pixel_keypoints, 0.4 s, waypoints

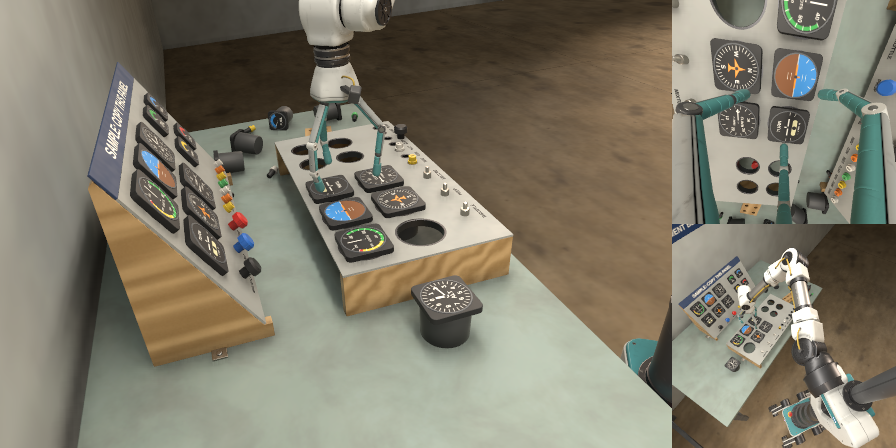R 11 -99 995, 8 85 53, -99 1 13, 115, tips 0 -64 200, 55 32 200, -55 32 199. Base. Camera 1392, -8 -85 -53

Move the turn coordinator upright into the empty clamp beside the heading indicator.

R490325539527421516464407556t500500500i501500500m500500500 B500500500
